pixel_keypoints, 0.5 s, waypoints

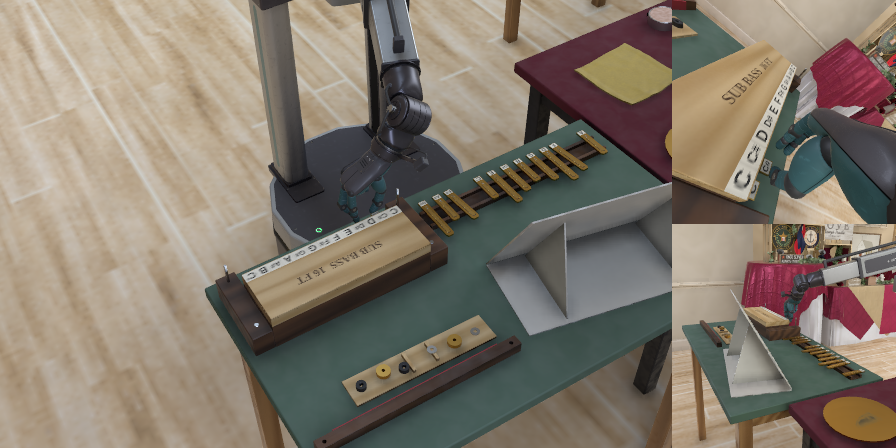R 57 -26 1794, 7 70 71, -92 31 -22, 26, tips 15 27 122, 23 68 123, 7 68 123, -9 31 78, -18 32 70. Base. Camera 1334, -7 -70 -71

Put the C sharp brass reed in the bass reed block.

R526419497538480496520488497t500500500i500499500m500500500r500500499l500500500 B500500500
